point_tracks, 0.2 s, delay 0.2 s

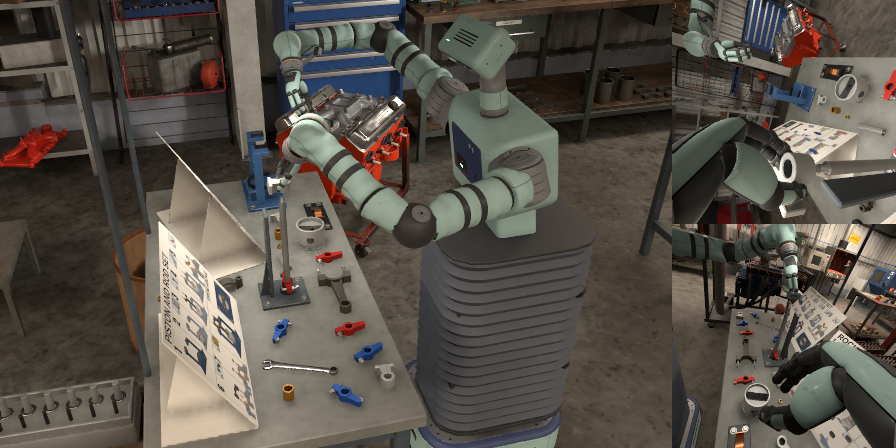R -81 -317 1902, 46 83 31, -37 50 -78, 25, tips 13 20 105, 20 58 105, 6 58 106. L -129 -94 1572, -43 78 45, 10 54 -84, 19, tips 12 -21 104, 20 -54 105, 5 -50 105. Base. Camera 1074, -2 -85 -53
0: (285.7, 70.9, 1.864)
1: (309.4, 106.7, 1.919)
2: (302.8, 112.6, 1.884)
3: (0.013, 0.020, 0.105)
4: (0.020, 0.058, 0.105)
5: (0.006, 0.058, 0.106)
10: (300.6, 138.8, 1.518)
11: (279.7, 186.3, 1.556)
12: (279.1, 178.1, 1.589)
13: (0.012, -0.021, 0.104)
14: (0.020, -0.054, 0.105)
15: (0.005, -0.050, 0.105)
base: (0.000, 0.000, 0.000)

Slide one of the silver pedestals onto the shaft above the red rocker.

0: (285.6, 70.9, 1.864)
1: (309.4, 106.7, 1.920)
2: (302.8, 112.7, 1.884)
4: (0.020, 0.059, 0.105)
10: (300.3, 138.1, 1.517)
11: (279.3, 184.1, 1.562)
12: (279.0, 179.1, 1.582)
13: (0.015, -0.038, 0.100)
14: (0.019, -0.042, 0.100)
15: (0.005, -0.047, 0.103)
